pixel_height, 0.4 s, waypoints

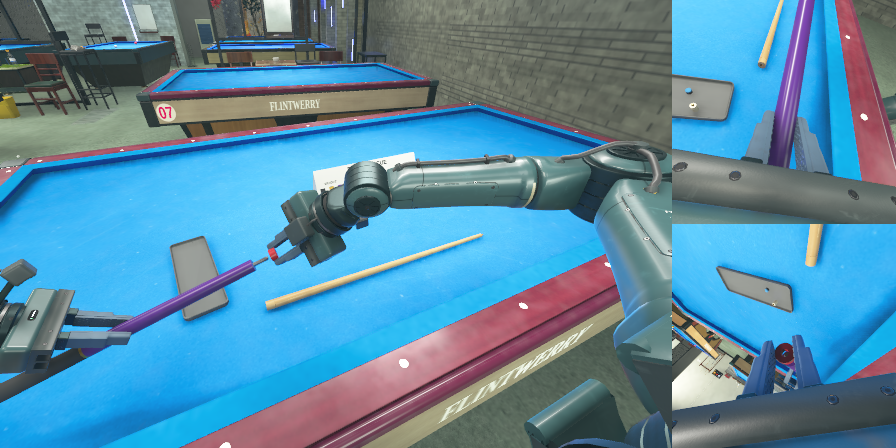R -102 336 379, -69 70 18, 47 62 -63, 20. L -347 408 271, 76 56 34, 41 0 -91, 23. Base. Head -24 36. Camera 555, 0 59 81, 100 0 0

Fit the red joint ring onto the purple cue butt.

R276252218500500500480 L121329147500500500477 E500500
